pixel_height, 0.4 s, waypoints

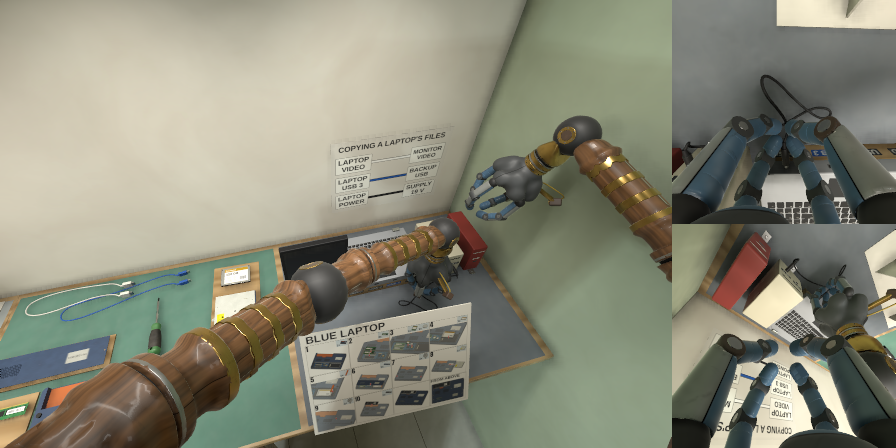R 401 613 638, -36 91 21, -91 -30 -29, 30, tips 0 -24 179, 24 0 178, 0 25 179, -25 0 178. L 280 900 542, 0 100 2, -53 1 -85, 12, tips 0 16 179, 18 0 179, 0 -16 180, -17 0 180. Base. Camera 952, 0 73 68, 100 0 0

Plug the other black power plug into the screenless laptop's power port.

R477204339500500500499i500500500m501500499r501500500 L420286052500500500488t500488495i484500492m500515491r516500491 B500500500
